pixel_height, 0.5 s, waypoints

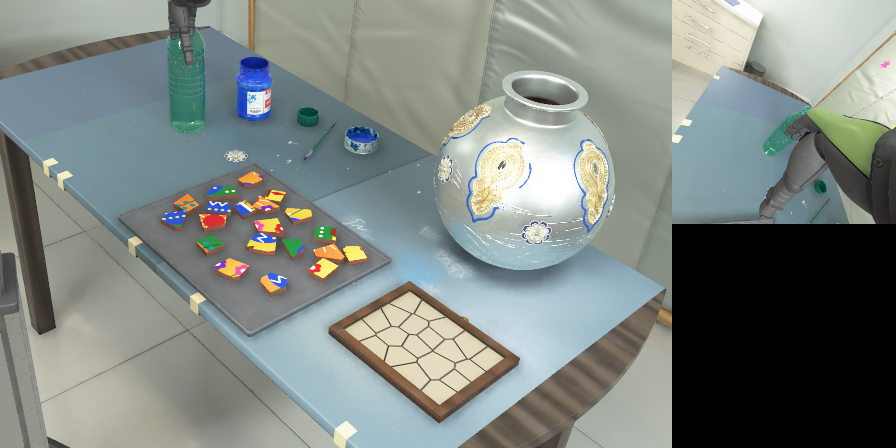R -239 652 1465, 0 100 0, -34 0 94, 96, tips 15 -12 123, 21 106 124, 4 106 125, -13 107 122. Base. Camera 932, 5 58 81, 100 -8 0

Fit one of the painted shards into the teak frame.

R183045281500500500500 B500500368
